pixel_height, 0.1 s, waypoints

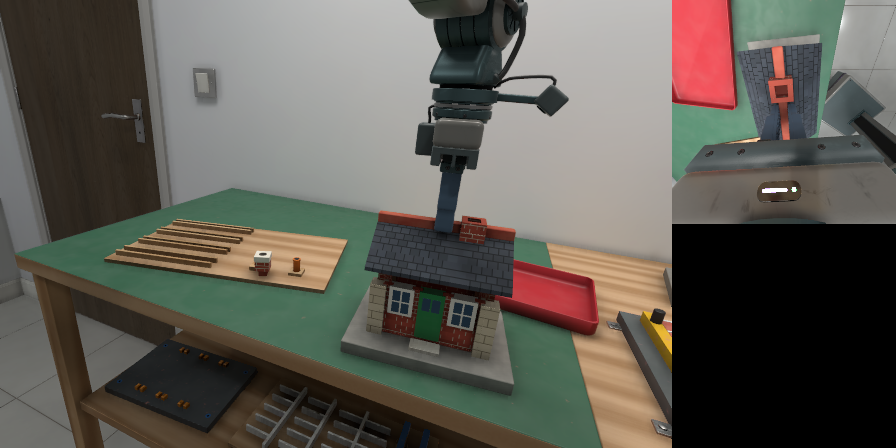R 142 138 430, 0 100 0, -32 0 -95, 11. Camera 305, 2 33 94, 100 -5 0

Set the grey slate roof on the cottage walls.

R444223160500500500498
